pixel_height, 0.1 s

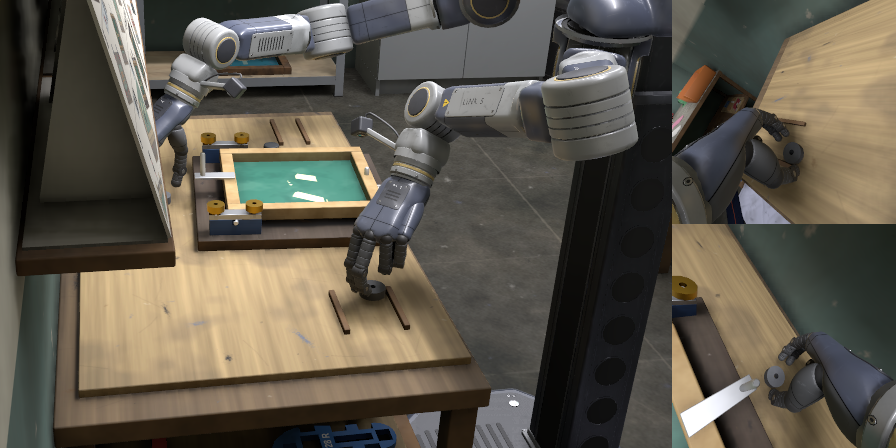R -246 684 1446, 0 100 0, -75 0 -66, 48, tips 15 15 124, 24 78 125, 6 79 125, -10 40 66, -22 39 59. L 86 685 1189, 0 100 0, 55 0 84, 48, tips 16 -15 124, 23 -78 126, 6 -78 125, -10 -40 66, -22 -39 60. Base. Camera 727, 2 46 89, 100 -5 0

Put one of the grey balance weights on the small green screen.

R158191030500500500501t500500500m500500500r500500500l500500500 L372281031500500500500t500500500i500500500m500500500r500500500l500500500 B500500500
